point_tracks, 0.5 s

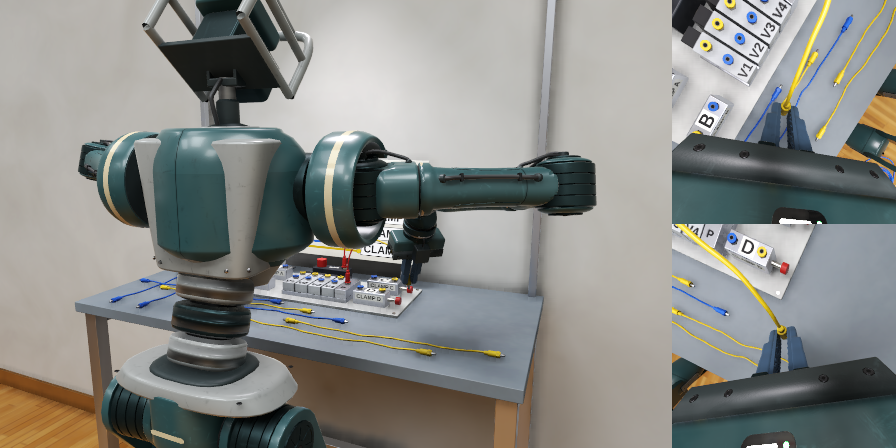R 164 120 1152, -7 82 57, 98 -6 20, 10. L -190 93 1326, 42 90 13, -10 19 -98, 10. Base. Camera 462, -1 -98 -19
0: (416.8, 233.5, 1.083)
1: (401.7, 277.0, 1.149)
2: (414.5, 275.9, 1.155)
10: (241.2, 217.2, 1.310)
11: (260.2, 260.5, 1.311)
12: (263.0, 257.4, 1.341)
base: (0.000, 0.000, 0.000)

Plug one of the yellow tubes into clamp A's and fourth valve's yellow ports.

0: (350.1, 230.7, 1.184)
1: (355.7, 264.2, 1.269)
2: (363.4, 265.0, 1.262)
10: (226.4, 216.1, 1.403)
11: (253.1, 250.6, 1.426)
12: (252.6, 249.0, 1.445)
